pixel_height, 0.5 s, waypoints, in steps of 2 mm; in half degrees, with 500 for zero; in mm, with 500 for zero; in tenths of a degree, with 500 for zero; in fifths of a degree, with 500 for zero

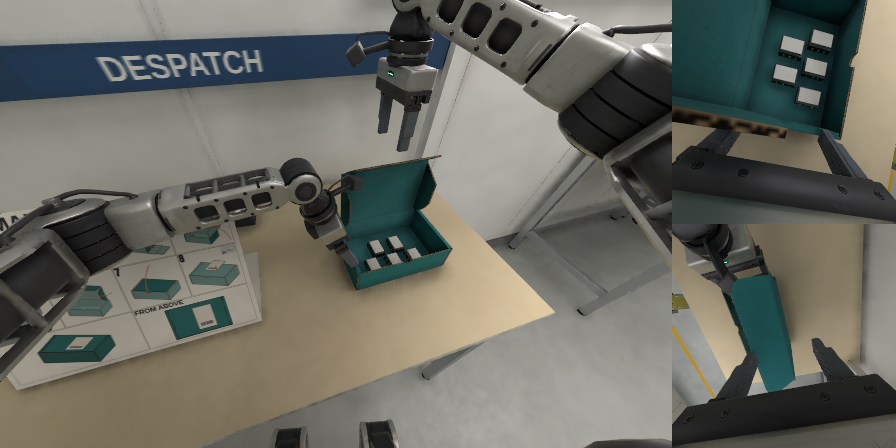R 114 198 443, 0 100 -1, -30 1 95, 75. L 20 407 335, 38 92 12, 30 0 -95, 99. Base. Head -3 46. Camera 1311, 0 72 70, 100 0 0

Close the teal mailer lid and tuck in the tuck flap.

R390149540501500500500 L343247444499500503500 B500500500 E500500
